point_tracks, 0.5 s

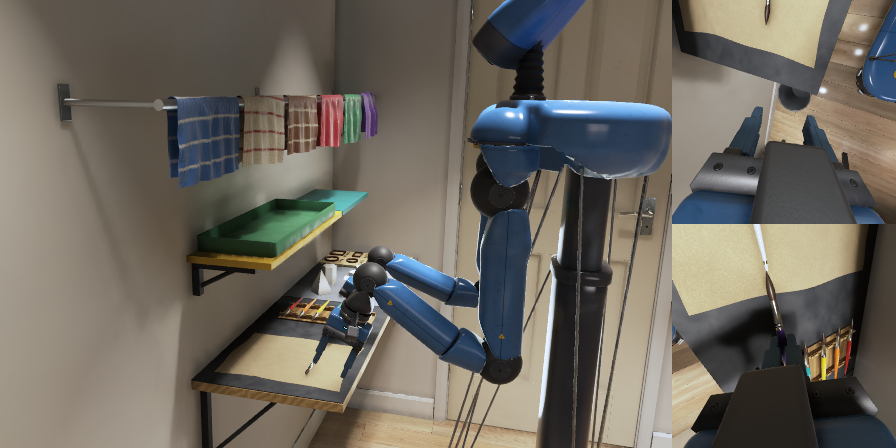R 16 278 1753, -49 81 32, -83 -55 12, 10. L -10 316 1352, -38 88 29, 89 43 -14, 59. Base. Camera 1468, 2 -98 -22
0: (361.3, 286.1, 1.714)
1: (344.9, 320.8, 1.751)
2: (336.3, 315.0, 1.755)
10: (350.9, 318.6, 1.318)
11: (346.0, 371.0, 1.347)
12: (314.9, 354.8, 1.358)
base: (0.000, 0.000, 0.000)

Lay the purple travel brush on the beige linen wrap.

0: (351.8, 298.8, 1.618)
1: (333.9, 334.9, 1.655)
2: (325.8, 329.2, 1.658)
10: (350.7, 318.7, 1.318)
11: (345.9, 371.1, 1.347)
12: (314.7, 354.9, 1.358)
